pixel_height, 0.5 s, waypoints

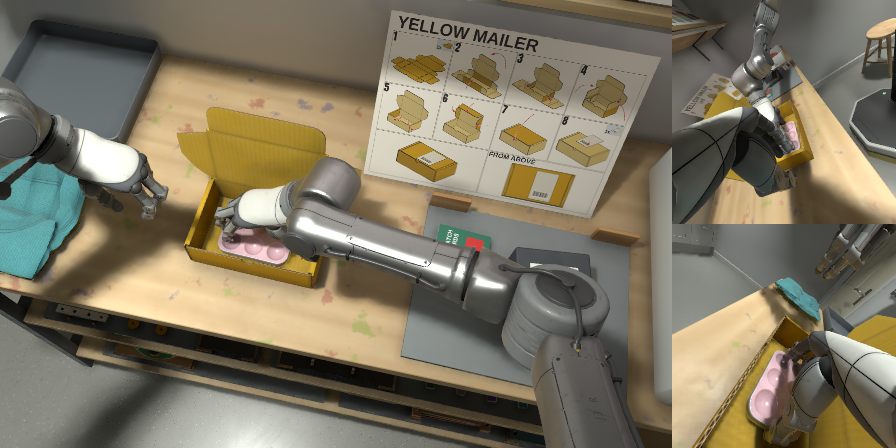R -112 946 429, -4 100 1, -97 -4 23, 104, tips 9 -6 133, 24 110 135, 6 119 134, -11 106 133. L -291 801 416, 0 100 0, -100 0 5, 29, tips 15 -28 134, 26 -73 136, 7 -73 135, -10 -44 71. Base. Camera 969, 2 90 44, 100 -2 0

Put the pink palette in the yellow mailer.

R260240020499500498476t499525504i500476501m500475501r500499499 L131205168500500500499t500500500r500500500 B500500500
